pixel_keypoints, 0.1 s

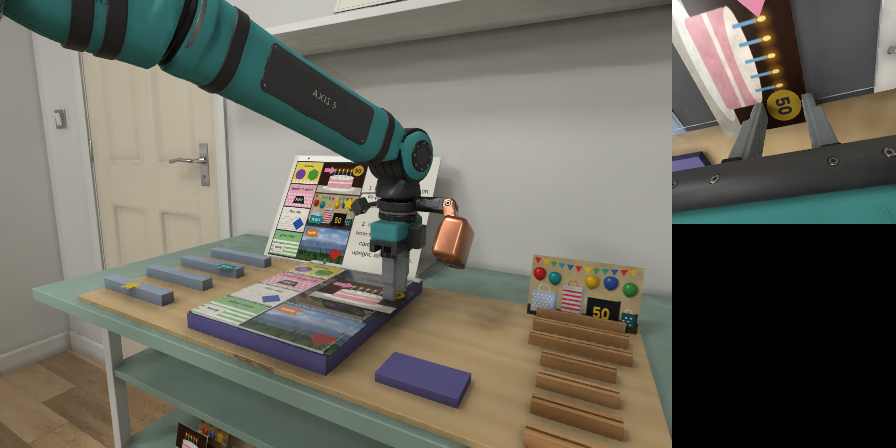R 101 109 684, -1 98 19, 53 -16 83, 38. Camera 288, 0 -98 -19

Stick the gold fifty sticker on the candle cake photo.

R560490500549602492565584507
